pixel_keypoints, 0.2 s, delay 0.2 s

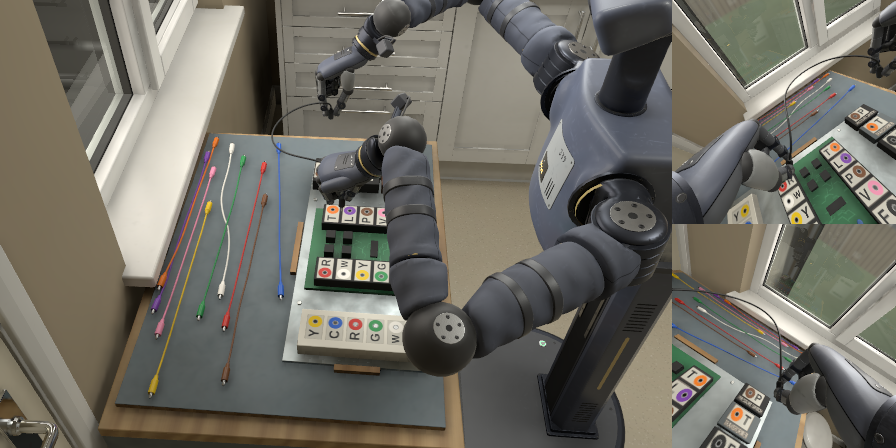R -7 -240 1332, -7 81 58, -100 -4 -6, 0, tips 15 39 124, 15 60 127, 6 45 63, -10 43 56, -22 41 51. L 12 -54 1149, 5 53 85, 97 18 -16, 0, tips 15 -37 124, 18 -58 127, 7 -46 63, -10 -43 56, -22 -42 51. Base. Camera 977, 1 -70 -71

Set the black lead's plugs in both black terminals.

R520256533521343508512342509t501515494i503482494m500500500r500499500l500500500 L541402538549439546538436546t502484495i501517494m500500500r500500500l500500500 B500500500
